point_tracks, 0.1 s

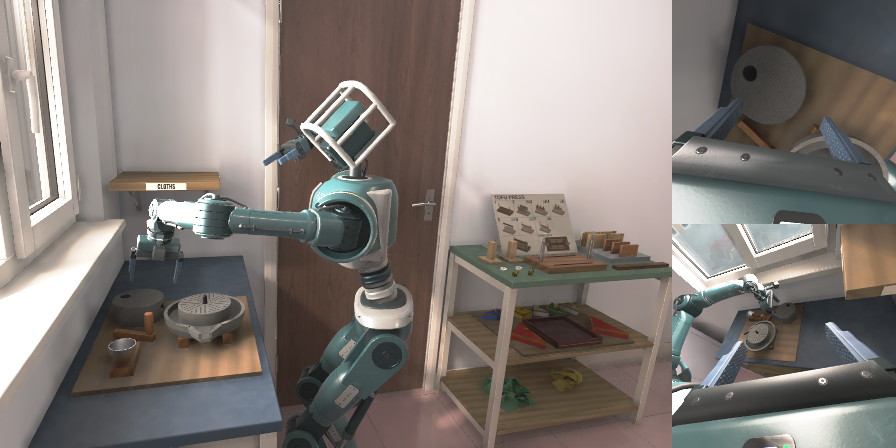R -211 -215 1551, -71 56 -43, -56 -7 83, 110. L -522 153 1301, -26 91 32, 90 10 43, 108. Base. Camera 624, 4 -97 -24
0: (299.4, 143.4, 1.602)
1: (282.1, 159.5, 1.497)
2: (265.2, 161.1, 1.605)
10: (158.8, 238.6, 1.262)
11: (176.6, 277.3, 1.328)
12: (129.0, 275.2, 1.273)
base: (0.000, 0.000, 0.000)

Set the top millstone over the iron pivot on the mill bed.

0: (299.4, 143.4, 1.603)
1: (282.1, 159.5, 1.497)
2: (265.2, 161.1, 1.605)
10: (147.0, 240.8, 1.268)
11: (169.3, 281.2, 1.316)
12: (122.4, 278.0, 1.292)
